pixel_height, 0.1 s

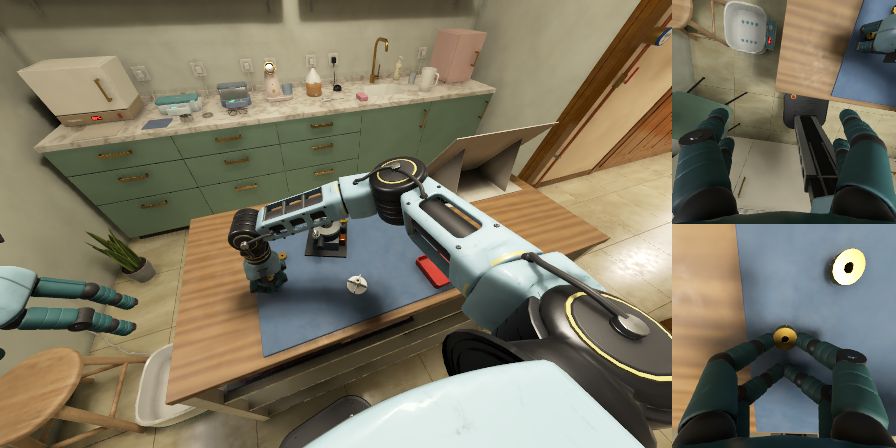R -179 561 304, 0 100 0, 93 0 37, 17, tips 18 -15 131, 19 18 131, -19 6 127, -19 -6 127. L -329 288 82, 0 100 0, 88 0 47, 112, tips 19 66 131, 19 -66 131, -19 -66 131, -19 66 131. Base. Head -28 47. Camera 584, 0 73 69, 100 0 0

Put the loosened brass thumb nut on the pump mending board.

R270283023500500500485t500506498i500489496m500496498r500504498 L057340295 B500500500 E501500
